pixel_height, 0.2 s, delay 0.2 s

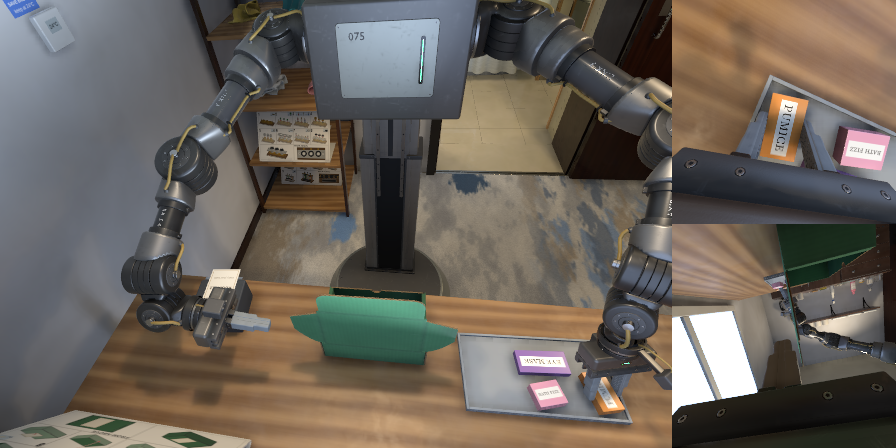R -208 640 352, 98 17 -14, 14 0 99, 0. L 447 788 254, 3 95 -30, -100 0 -9, 41. Base. Camera 817, -7 72 69, 99 10 0

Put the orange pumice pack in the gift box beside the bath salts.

R263324177500500500501 L607384056500500500499
